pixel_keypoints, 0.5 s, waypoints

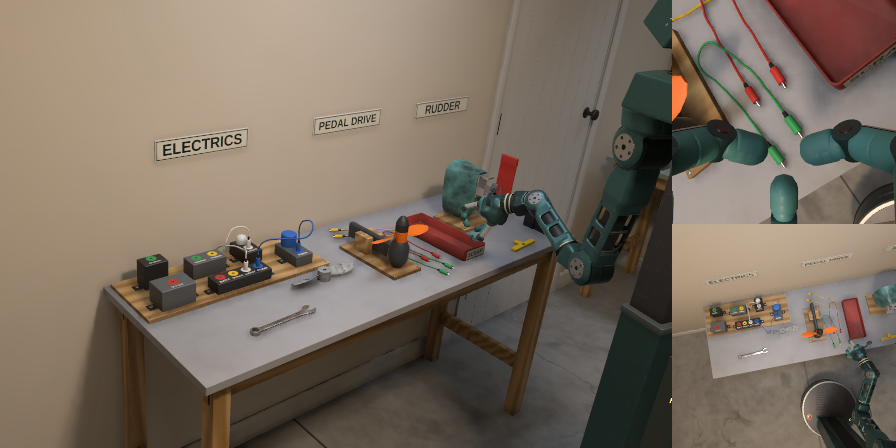R 411 21 2097, -48 55 68, 69 72 -10, 25, tips 0 -21 137, 18 10 137, -18 10 137. Base. Camera 1773, 9 -91 -41

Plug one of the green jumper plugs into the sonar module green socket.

R639515528610542523618555522t500500500i500500500m500500500 B500500500
